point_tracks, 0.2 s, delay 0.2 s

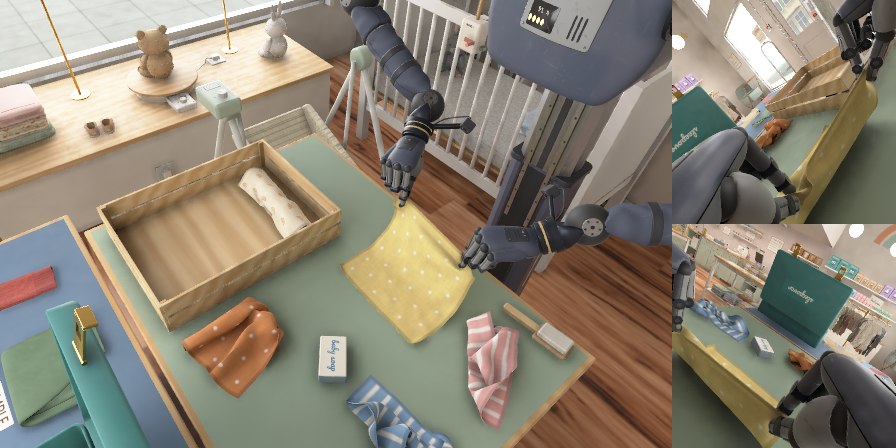R 144 -51 1011, -11 94 34, -50 24 -83, 0, tips 14 40 125, 17 51 126, 6 45 63, -10 43 56, -22 42 51. L 253 78 907, -45 62 65, 89 31 32, 0, tips 14 -38 125, 17 -51 126, 6 -45 63, -10 -43 56, -22 -42 51. Base. Camera 1604, 3 -69 -72
0: (410.4, 144.4, 0.971)
1: (403.3, 198.5, 1.019)
2: (399.7, 200.4, 1.003)
3: (0.014, 0.040, 0.125)
4: (0.017, 0.051, 0.126)
5: (0.006, 0.045, 0.063)
6: (-0.010, 0.043, 0.056)
7: (-0.022, 0.042, 0.051)
10: (508.1, 225.2, 0.829)
11: (469.8, 264.8, 0.910)
12: (461.5, 261.8, 0.904)
13: (0.014, -0.038, 0.125)
14: (0.017, -0.051, 0.126)
15: (0.006, -0.045, 0.063)
16: (-0.010, -0.043, 0.056)
17: (-0.022, -0.042, 0.051)
base: (0.000, 0.000, 0.000)

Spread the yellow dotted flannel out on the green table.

0: (408.9, 145.3, 0.968)
1: (402.3, 199.3, 1.018)
2: (398.6, 201.3, 1.002)
3: (0.017, 0.060, 0.118)
4: (0.020, 0.033, 0.118)
7: (-0.021, 0.041, 0.052)
10: (506.5, 226.3, 0.828)
11: (468.7, 265.9, 0.909)
12: (460.3, 263.0, 0.902)
13: (0.017, -0.057, 0.118)
14: (0.020, -0.032, 0.118)
16: (-0.010, -0.044, 0.055)
17: (-0.021, -0.041, 0.051)
